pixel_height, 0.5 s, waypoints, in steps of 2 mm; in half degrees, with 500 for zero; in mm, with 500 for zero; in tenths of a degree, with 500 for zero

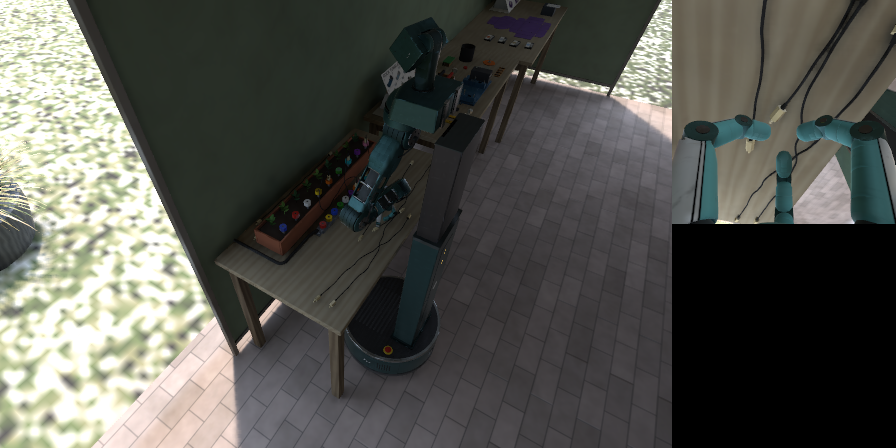R 181 1274 1204, -8 99 -7, 71 1 -71, 33, tips 0 -25 137, 21 12 136, -22 12 136. Base. Camera 2154, -1 73 68, 100 1 0

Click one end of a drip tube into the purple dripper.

R376226419500509500499t500500500i500500499m500500500 B500500500
